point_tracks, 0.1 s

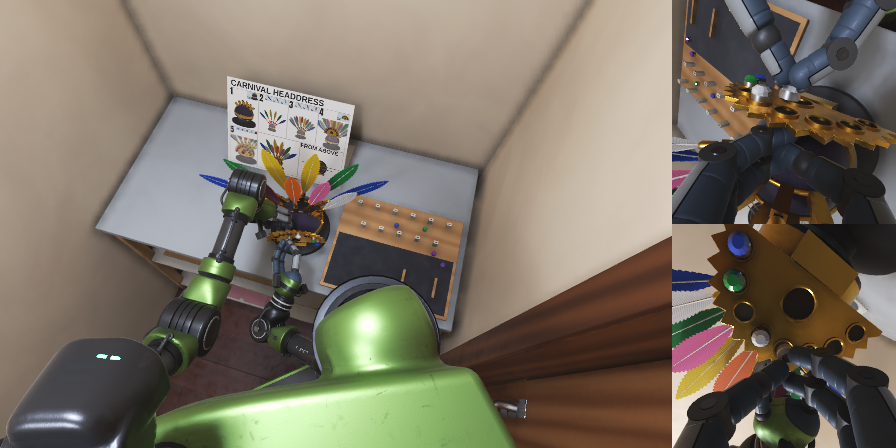R -136 59 1134, -4 -90 44, -77 31 56, 0, tips 0 -5 145, 12 12 147, -12 5 146. L -141 2 1163, 57 32 76, -82 31 49, 0, tips 0 -1 138, 12 2 143, -12 2 143. Base. Camera 2022, 0 -42 -91
0: (285.9, 284.7, 1.081)
1: (289.2, 242.8, 1.128)
2: (284.3, 244.8, 1.139)
3: (0.000, -0.005, 0.145)
4: (0.012, 0.012, 0.147)
5: (-0.012, 0.005, 0.146)
10: (256.5, 209.3, 1.072)
11: (283.7, 224.6, 1.168)
12: (288.9, 222.5, 1.158)
13: (0.000, -0.001, 0.138)
14: (0.012, 0.002, 0.143)
15: (-0.012, 0.002, 0.143)
base: (0.000, 0.000, 0.000)

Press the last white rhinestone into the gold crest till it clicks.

0: (286.9, 283.7, 1.083)
1: (289.4, 241.7, 1.129)
2: (284.4, 243.7, 1.140)
3: (0.000, -0.001, 0.143)
4: (0.012, 0.007, 0.145)
5: (-0.012, 0.004, 0.146)
10: (256.2, 210.2, 1.071)
11: (283.4, 225.4, 1.166)
12: (288.7, 223.3, 1.157)
13: (0.000, -0.005, 0.136)
14: (0.012, 0.007, 0.141)
15: (-0.012, 0.007, 0.141)
